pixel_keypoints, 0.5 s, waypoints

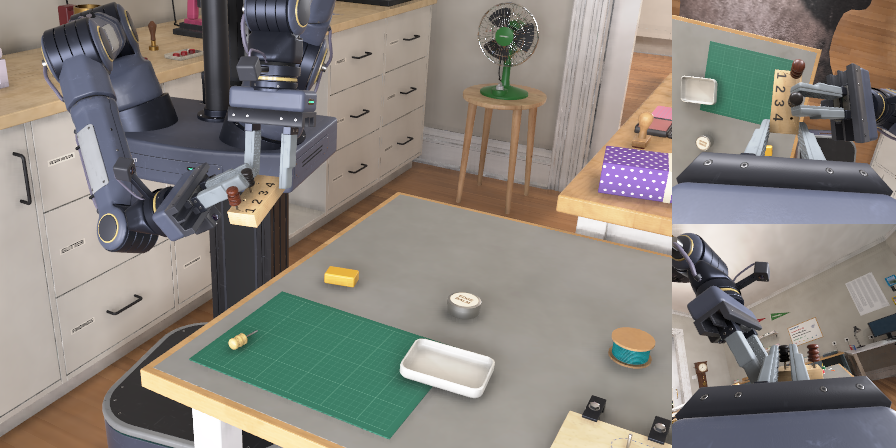R -126 -61 1036, 80 -31 -51, -25 60 -76, 15. L -92 -63 1070, -6 98 17, -93 -12 36, 39. Camera 1376, 2 -91 -41

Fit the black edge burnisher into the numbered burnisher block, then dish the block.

R342476502411418507398448497 L437298500426429494439430507
